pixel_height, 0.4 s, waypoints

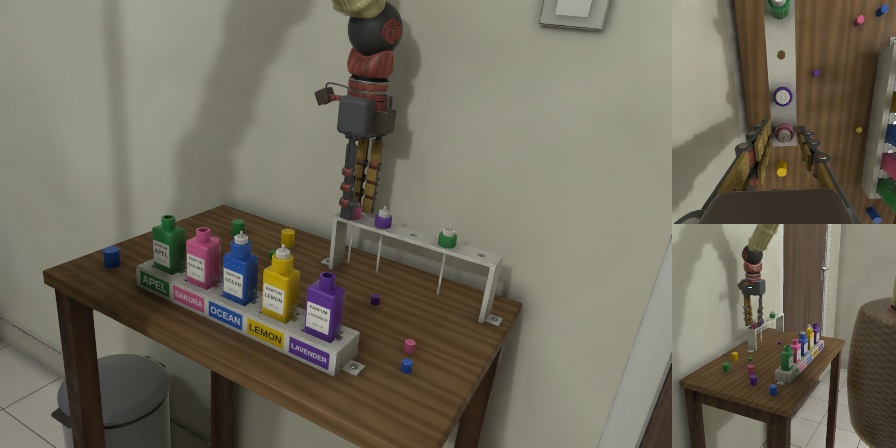R 59 308 860, -1 100 0, -52 0 -86, 39. Base. Camera 433, 3 38 93, 100 -9 0

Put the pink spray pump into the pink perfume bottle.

R353203123500500499476
